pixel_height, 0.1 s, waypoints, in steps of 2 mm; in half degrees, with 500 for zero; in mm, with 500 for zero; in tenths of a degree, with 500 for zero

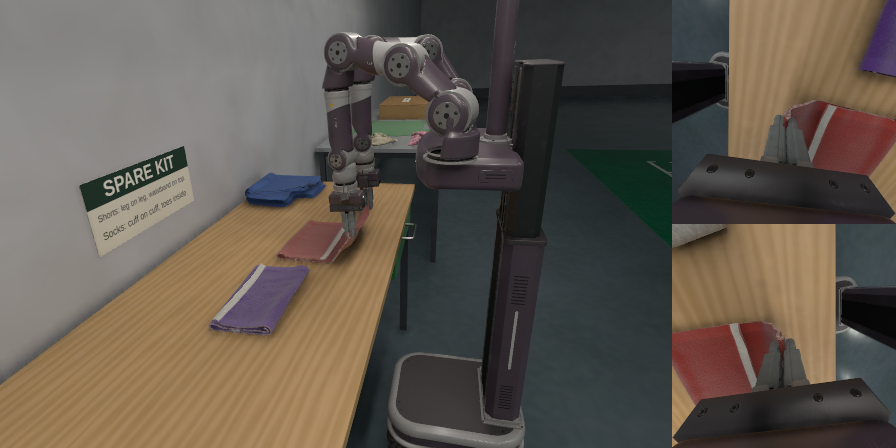R 88 503 1391, 7 100 0, 97 -7 -24, 9. L 19 501 1157, 7 100 -4, -97 7 24, 5. Base. Camera 1401, -2 38 93, 100 5 0

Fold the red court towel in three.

R366204449500500501499 L348230451500500501499 B500500500
